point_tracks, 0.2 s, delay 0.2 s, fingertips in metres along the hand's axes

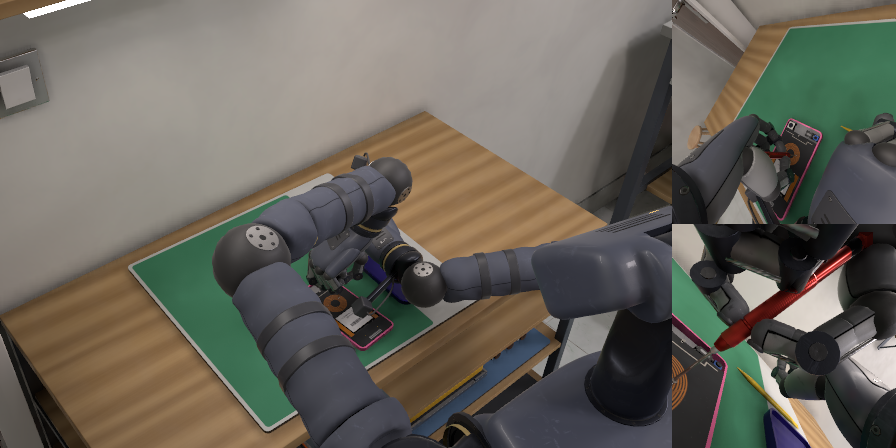R 23 14 1440, -27 -1 96, -50 -85 -15, 0, tips 35 65 102, 21 42 64, 5 40 64, -10 38 59, -22 38 55. L 8 104 1321, 17 75 64, 95 -29 9, 0, tips 18 -36 107, 19 -57 108, 6 -45 63, -11 -43 56, -22 -42 51. Base. Camera 1796, 2 -75 -66
0: (368.2, 231.9, 1.325)
1: (350.3, 235.4, 1.442)
2: (344.7, 226.0, 1.439)
3 thumb: (0.035, 0.065, 0.102)
4 index: (0.021, 0.042, 0.064)
5 middle: (0.005, 0.040, 0.064)
6 ring: (-0.010, 0.038, 0.059)
7 little: (-0.022, 0.038, 0.055)
10: (326.6, 232.2, 1.244)
11: (345.3, 284.4, 1.322)
12: (333.8, 288.0, 1.320)
13 thumb: (0.018, -0.036, 0.107)
14 index: (0.019, -0.057, 0.108)
15 middle: (0.006, -0.045, 0.063)
16 ring: (-0.011, -0.043, 0.056)
17 little: (-0.022, -0.042, 0.051)
base: (0.000, 0.000, 0.000)

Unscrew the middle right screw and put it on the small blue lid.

0: (368.1, 231.8, 1.325)
1: (350.2, 235.4, 1.442)
2: (344.6, 225.9, 1.439)
3 thumb: (0.034, 0.065, 0.102)
4 index: (0.021, 0.042, 0.065)
7 little: (-0.022, 0.037, 0.055)
10: (326.4, 226.5, 1.247)
11: (344.3, 284.0, 1.315)
12: (332.3, 284.7, 1.318)
13 thumb: (0.017, -0.042, 0.103)
14 index: (0.019, -0.053, 0.106)
16 ring: (-0.011, -0.043, 0.055)
17 little: (-0.021, -0.042, 0.051)
